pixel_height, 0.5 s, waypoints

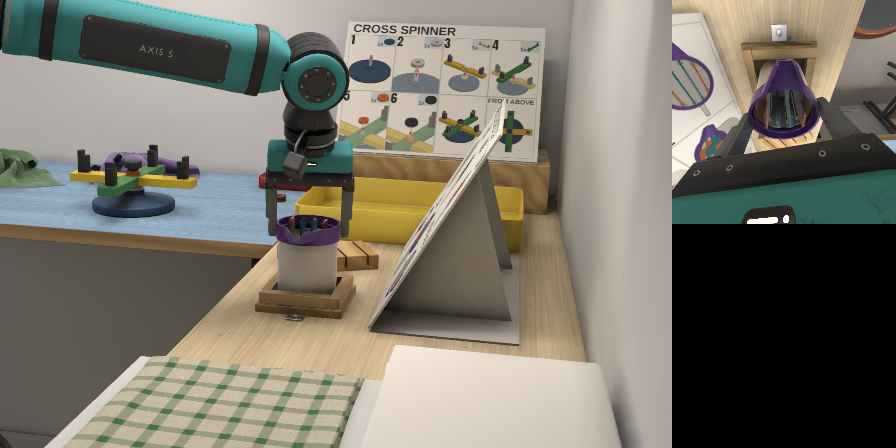R -28 311 1237, -1 96 27, -100 0 -2, 88. Camera 422, 1 24 97, 100 -3 0

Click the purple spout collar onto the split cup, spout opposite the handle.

R307234097500500500490
